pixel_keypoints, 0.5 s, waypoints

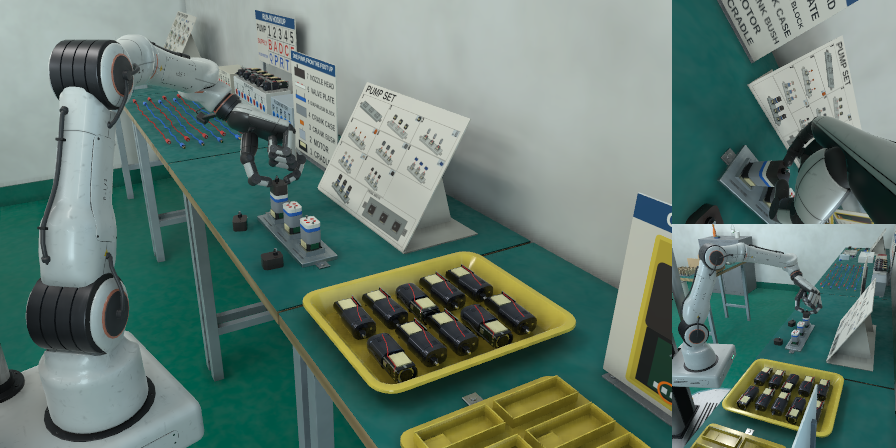R -127 -85 1368, 22 97 -6, 91 -19 37, 13, tips 23 43 154, 25 90 157, 9 64 89, -14 61 80, -31 59 72. Base. Camera 585, -2 -91 -42

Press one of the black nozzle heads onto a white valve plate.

R432363498438440499447439496t503519492i503481491m500500500r500500499l501500500 B500500500
